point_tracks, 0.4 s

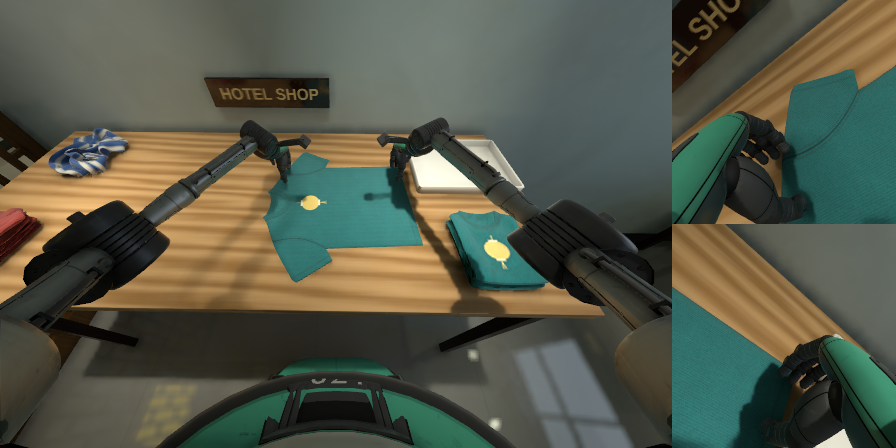R 197 -177 736, -1 59 80, -3 -80 59, 50, tips 15 14 124, 21 79 126, 4 79 125, -13 80 122, -27 82 109. L -163 -169 732, 1 58 81, 3 81 -58, 50, tips 15 -15 124, 21 -79 125, 4 -80 125, -12 -80 122, -28 -82 109. Base. Head 0 48. Camera 1324, 0 -60 -80
0: (404.4, 136.1, 0.639)
1: (397.1, 176.5, 0.715)
2: (393.0, 162.4, 0.757)
3: (0.015, 0.014, 0.124)
4: (0.021, 0.079, 0.126)
5: (0.004, 0.079, 0.125)
6: (-0.013, 0.080, 0.122)
7: (-0.027, 0.082, 0.109)
10: (276.9, 138.7, 0.635)
11: (283.9, 178.8, 0.712)
12: (286.0, 164.4, 0.752)
13: (0.015, -0.015, 0.124)
14: (0.021, -0.079, 0.125)
15: (0.004, -0.080, 0.125)
16: (-0.012, -0.080, 0.122)
17: (-0.028, -0.082, 0.109)
base: (0.000, 0.000, 0.000)
head: (0.001, 0.839)

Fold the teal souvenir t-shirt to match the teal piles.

0: (403.4, 139.6, 0.648)
1: (396.4, 179.0, 0.724)
2: (392.4, 164.9, 0.766)
5: (0.004, 0.080, 0.125)
6: (-0.013, 0.081, 0.122)
10: (277.7, 142.3, 0.643)
11: (284.6, 181.6, 0.720)
12: (286.6, 167.0, 0.761)
16: (-0.013, -0.080, 0.122)
17: (-0.027, -0.082, 0.109)
